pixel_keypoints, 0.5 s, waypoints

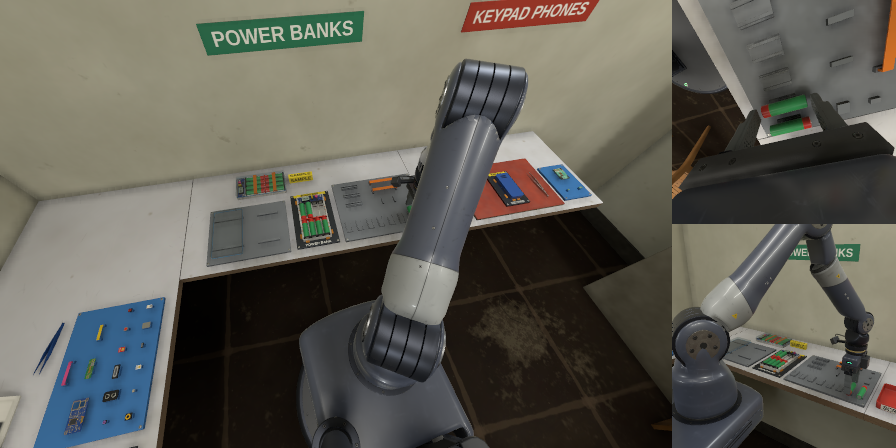R 261 -42 880, 0 56 83, -20 -81 55, 74. Base. Camera 1526, 0 -56 -83

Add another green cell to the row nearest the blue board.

R586442494580492500572465489 B500500500
